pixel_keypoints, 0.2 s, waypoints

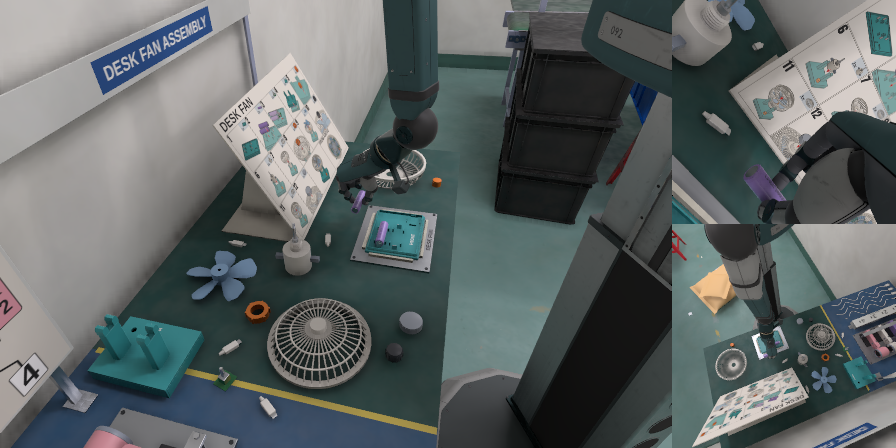R 48 -54 913, 12 57 82, -95 -16 25, 5, tips 15 33 124, 16 60 125, 6 45 63. Base. Camera 608, -4 -78 -63

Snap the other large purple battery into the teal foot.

R535416468543474472534473471t501510497i501491497m500500500 B500500500
